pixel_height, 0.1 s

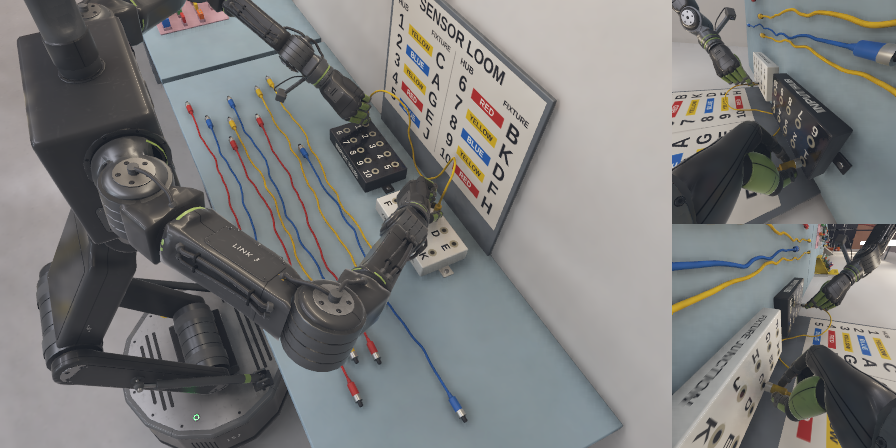R 209 827 674, 74 59 33, -42 1 91, 2, tips 17 35 124, 16 58 126, 7 45 63, -10 43 56, -22 42 51. L 72 828 969, 64 68 36, -41 -9 91, 2, tips 18 -35 124, 16 -59 125, 7 -45 63, -10 -43 56, -22 -42 51. Base. Camera 896, 0 79 61, 100 0 0

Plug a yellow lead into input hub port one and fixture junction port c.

R433210064499500501499t503517494i503481493m500500500r500500500l500500500 L363115063500500501499t503483494i503517494m500500500r499500500l501500501 B500500500
